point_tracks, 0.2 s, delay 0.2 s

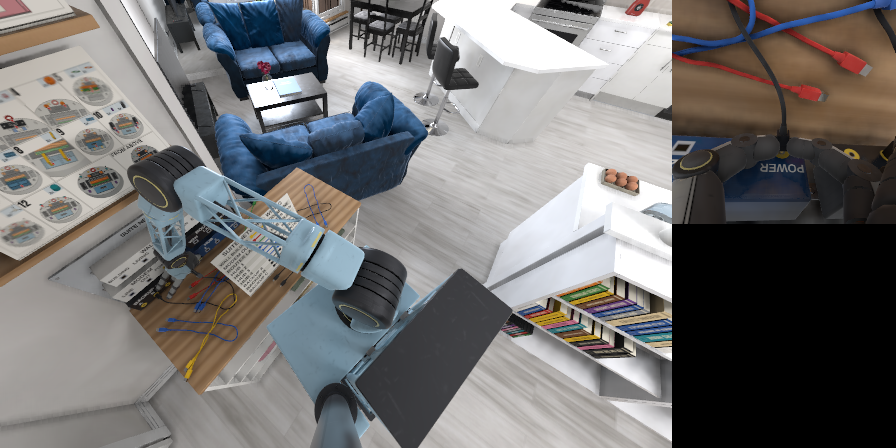R -699 221 1066, -33 39 86, -52 68 -51, 7, tips 0 -17 159, 30 126 156, 0 13 160, -30 125 157. Base. Camera 1898, 0 -54 -84
0: (181.6, 263.4, 0.963)
1: (190.6, 267.2, 1.073)
2: (185.8, 271.7, 1.059)
3: (0.000, -0.017, 0.159)
4: (0.030, 0.126, 0.156)
5: (0.000, 0.013, 0.160)
6: (-0.030, 0.125, 0.157)
base: (0.000, 0.000, 0.000)

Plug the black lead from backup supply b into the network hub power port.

0: (179.9, 262.1, 0.963)
1: (188.5, 267.1, 1.071)
2: (184.9, 270.4, 1.060)
3: (0.000, 0.001, 0.147)
4: (0.030, 0.126, 0.155)
5: (0.000, -0.012, 0.143)
6: (-0.030, 0.127, 0.155)
